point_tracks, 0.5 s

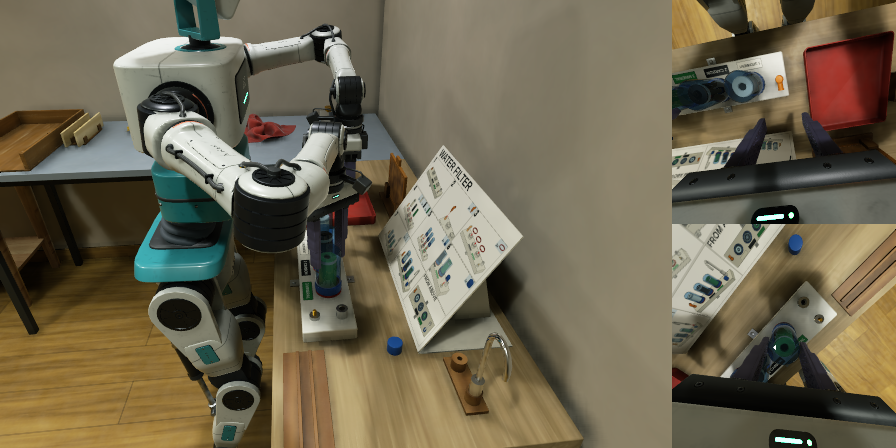R -17 68 899, 0 85 52, -75 34 -56, 55. L 30 -81 1091, 0 85 52, -8 -52 85, 66. Base. Camera 648, 0 -85 -52
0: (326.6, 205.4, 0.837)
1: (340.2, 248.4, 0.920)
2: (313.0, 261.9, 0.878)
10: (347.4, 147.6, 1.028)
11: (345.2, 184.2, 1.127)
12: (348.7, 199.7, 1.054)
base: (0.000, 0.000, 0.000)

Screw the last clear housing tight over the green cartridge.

0: (326.7, 205.4, 0.837)
1: (347.7, 252.4, 0.908)
2: (306.4, 258.0, 0.890)
10: (347.4, 147.7, 1.028)
11: (345.1, 184.3, 1.127)
12: (348.7, 199.8, 1.054)
